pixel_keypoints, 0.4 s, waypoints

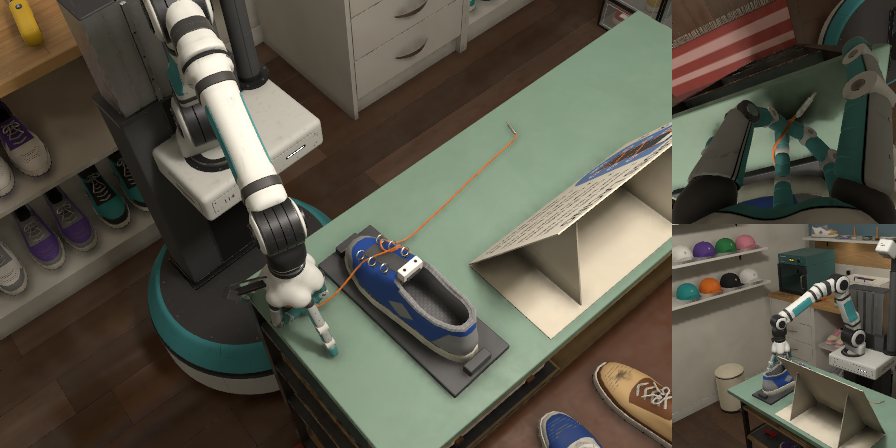R -65 149 1255, 8 58 81, 57 -69 44, 0, tips 0 -7 135, 94 -30 143, 6 4 137, -5 3 137, -94 -30 143. Base. Camera 1114, -8 -58 -81

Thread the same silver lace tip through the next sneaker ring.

R461584501465645500473628502t500505495i500500500m493495495r507495495l500500500 B500500500
